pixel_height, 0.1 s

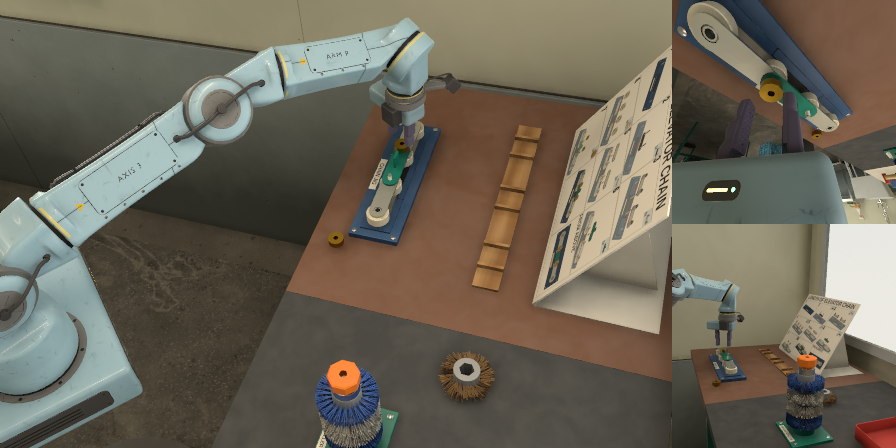R 31 967 1038, 0 100 0, 61 0 -79, 34. Base. Camera 1056, -8 75 66, 99 10 0

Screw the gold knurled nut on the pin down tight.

R408139078500457500500
